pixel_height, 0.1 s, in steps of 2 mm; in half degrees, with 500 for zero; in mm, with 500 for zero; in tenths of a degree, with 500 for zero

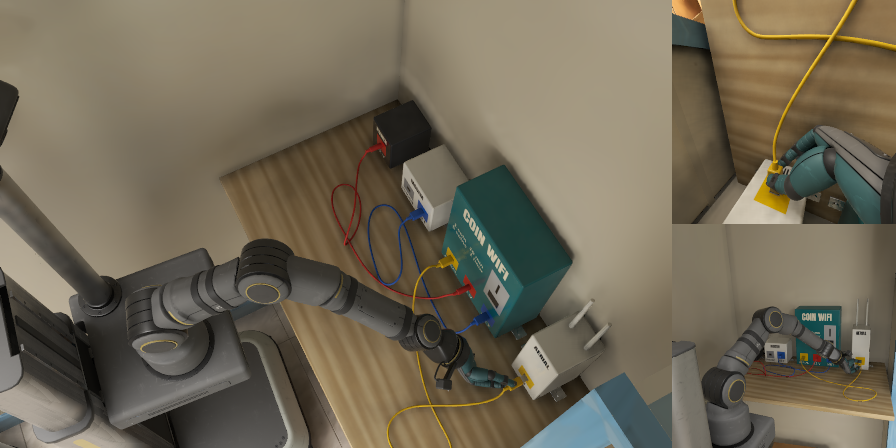R 275 1370 319, 96 3 -29, -3 100 0, 2, tips 14 29 104, 13 49 105, 6 38 53. Base. Camera 2254, -3 90 43, 100 4 0

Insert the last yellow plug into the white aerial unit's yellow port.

R509382442500500500498t500513496i502488495m500500500
